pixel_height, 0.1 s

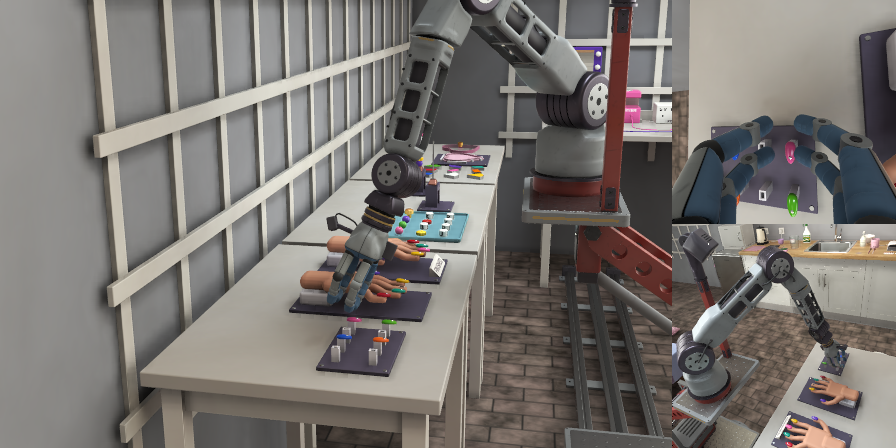R 6 532 1448, -40 90 -14, 23 25 94, 20, tips 18 -18 146, 18 18 147, -18 18 147, -18 -18 146. Camera 606, 0 26 97, 100 2 0

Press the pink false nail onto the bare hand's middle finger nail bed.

R343299073513501513500t500500500i500500500m500500500r500500500
